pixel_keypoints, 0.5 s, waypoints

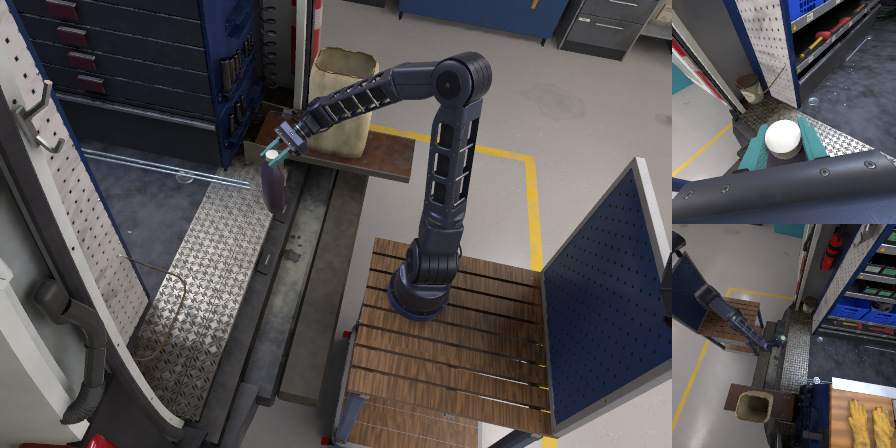R -212 -204 1513, -76 65 2, -58 -68 45, 39. Camera 2241, 9 -60 -80

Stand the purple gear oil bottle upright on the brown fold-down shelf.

R510342571483378578477365576
